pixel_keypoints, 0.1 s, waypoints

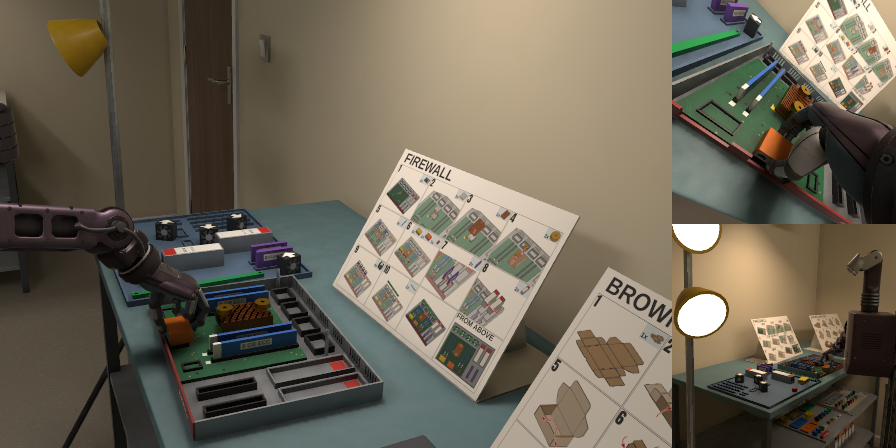R -250 160 1036, -3 93 35, 93 -10 36, 31, tips 12 16 104, 20 60 105, 5 60 105, -9 36 47, -19 35 43. Base. Camera 554, 4 -94 -34

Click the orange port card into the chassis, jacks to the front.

R339548501331654503354648499t502520495i499490497m499491497r500500500l501499500 B500500500
